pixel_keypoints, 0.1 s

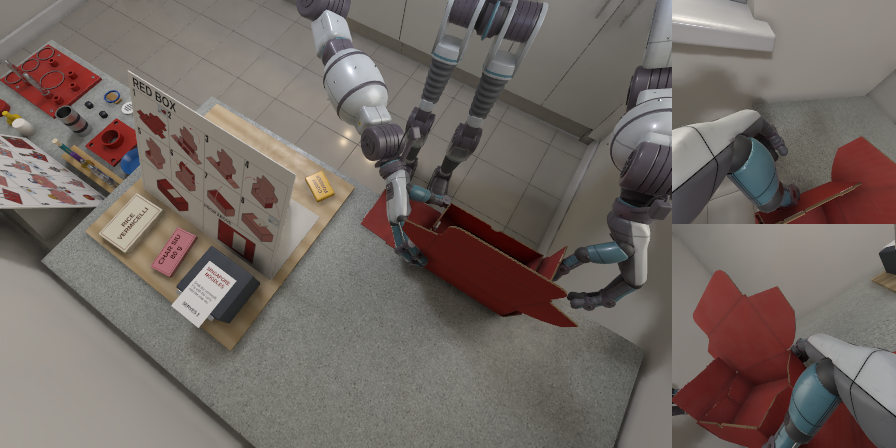R 235 19 772, 80 59 11, -53 78 -33, 119, tips 20 -17 148, 33 141 144, 9 141 149. L 461 124 665, -63 54 56, -70 -71 -11, 53, tips 23 -22 153, 30 -95 154, 6 -96 155. Base. Camera 1620, -2 -37 -93

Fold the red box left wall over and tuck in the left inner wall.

R560466505611476506587547505t495522504i499488504m499487502 L782550490701564495723602511t500502500i500499500m500500500 B500500500
